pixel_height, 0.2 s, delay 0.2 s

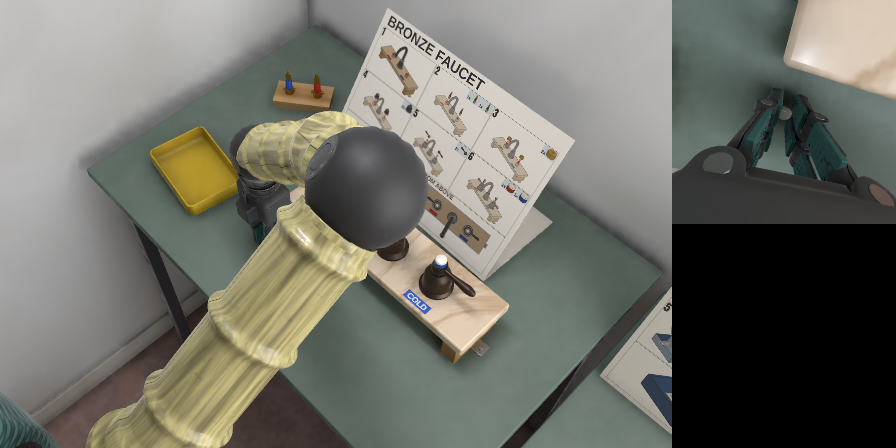R -133 1104 737, 0 100 0, 68 0 -73, 14. Camera 1129, -1 82 57, 100 1 0

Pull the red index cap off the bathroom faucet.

R270234023500499500486
